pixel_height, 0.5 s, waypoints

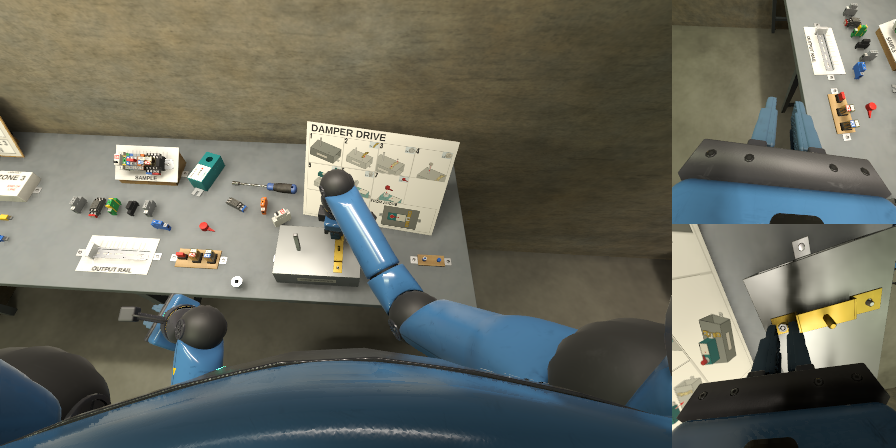R 1 784 408, 0 100 0, -17 0 -99, 14. L -386 676 147, -73 64 22, 30 1 95, 22. Base. Camera 881, 0 87 49, 100 0 0

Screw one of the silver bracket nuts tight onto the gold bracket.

R335232097500488500486 L155316204
